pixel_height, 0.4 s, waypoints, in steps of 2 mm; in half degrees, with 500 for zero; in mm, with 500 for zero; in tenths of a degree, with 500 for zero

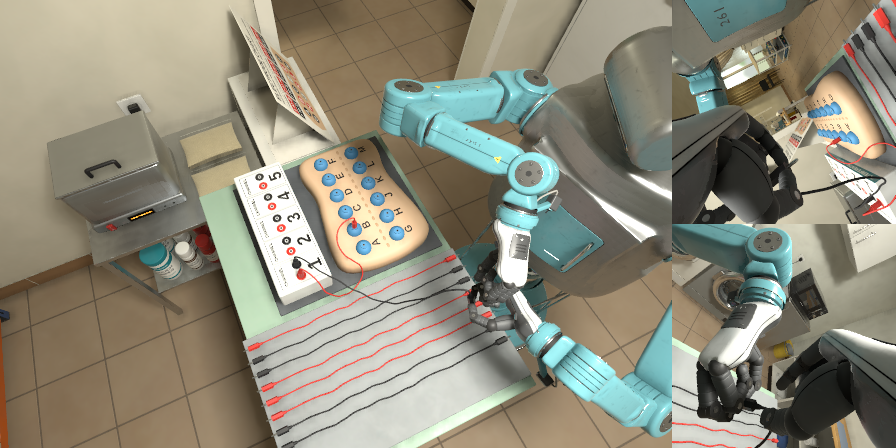R 244 725 229, -34 93 -14, 0 -15 -99, 15, tips 15 26 124, 15 67 125, 6 44 74. L 229 792 223, -91 34 23, -27 -5 -96, 1, tips 17 -35 106, 19 -57 107, 7 -45 63. Base. Camera 1896, -3 89 45, 100 3 0

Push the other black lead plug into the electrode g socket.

R471295564496502497501t500500500i500500500m500500500 L465299552500500500499t501488494i502511495m500500500 B500500500
